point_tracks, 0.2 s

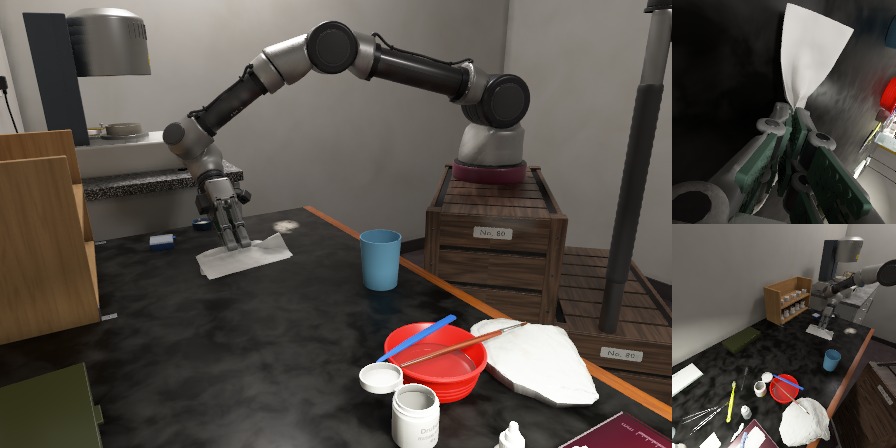R -211 41 983, 42 82 -38, 34 -53 -77, 2. Camera 376, -3 -95 -31
0: (217.4, 197.2, 1.028)
1: (235.0, 244.9, 0.992)
2: (236.8, 239.7, 0.975)

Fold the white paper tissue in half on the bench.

0: (216.9, 198.3, 1.032)
1: (234.6, 245.8, 0.995)
2: (236.6, 240.1, 0.976)
